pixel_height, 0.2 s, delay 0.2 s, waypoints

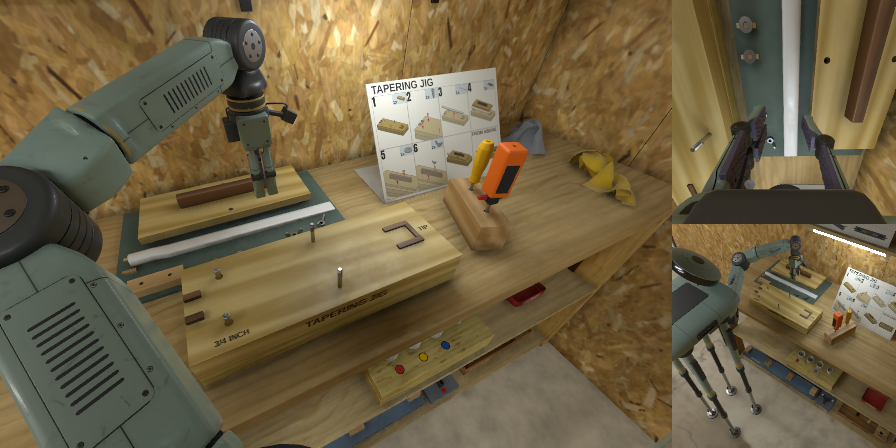R -153 331 517, 0 100 0, -40 0 91, 46. Base. Camera 475, 0 66 75, 100 0 0

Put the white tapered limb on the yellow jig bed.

R251180140500498501500 B500500500
